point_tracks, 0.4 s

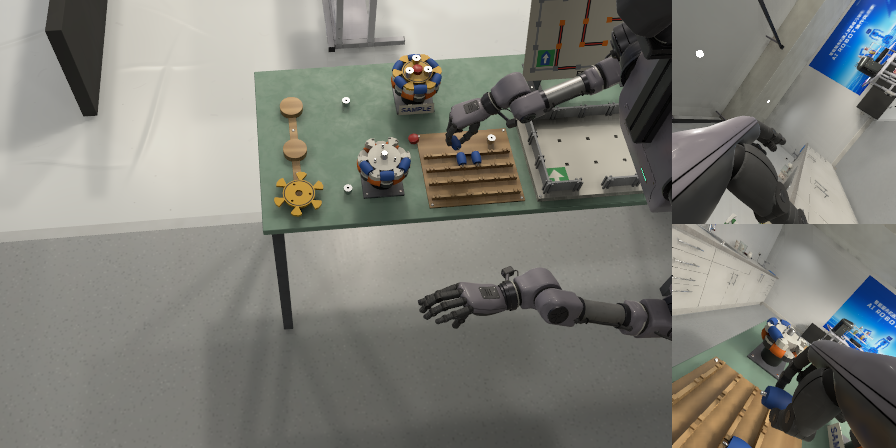R 339 -237 2053, -19 55 81, -97 3 -25, 12, tips 15 27 124, 22 64 125, 5 44 63, -12 42 56, -28 39 51. L 230 199 1585, -70 59 39, 69 43 58, 96, tips 15 12 123, 26 -105 124, 5 -106 125, -16 -106 122, -40 -102 103. Base. Camera 2556, 1 -51 -86
0: (468.7, 111.0, 1.955)
1: (459.5, 139.6, 2.057)
2: (449.2, 139.6, 2.049)
3: (0.015, 0.027, 0.124)
4: (0.022, 0.064, 0.125)
5: (0.005, 0.044, 0.063)
6: (-0.012, 0.042, 0.056)
7: (-0.028, 0.039, 0.051)
10: (482.8, 283.1, 1.538)
11: (455.6, 323.0, 1.619)
12: (423.7, 304.0, 1.551)
13: (0.015, 0.012, 0.123)
14: (0.026, -0.105, 0.124)
15: (0.005, -0.106, 0.125)
16: (-0.016, -0.106, 0.122)
17: (-0.040, -0.102, 0.103)
base: (0.000, 0.000, 0.000)

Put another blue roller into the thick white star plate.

0: (439.3, 103.9, 1.933)
1: (424.5, 135.7, 2.023)
2: (418.6, 136.0, 2.014)
3: (0.017, 0.039, 0.121)
4: (0.021, 0.052, 0.121)
5: (0.005, 0.045, 0.063)
7: (-0.027, 0.039, 0.051)
10: (482.7, 283.2, 1.538)
11: (455.5, 323.0, 1.619)
12: (423.5, 304.0, 1.551)
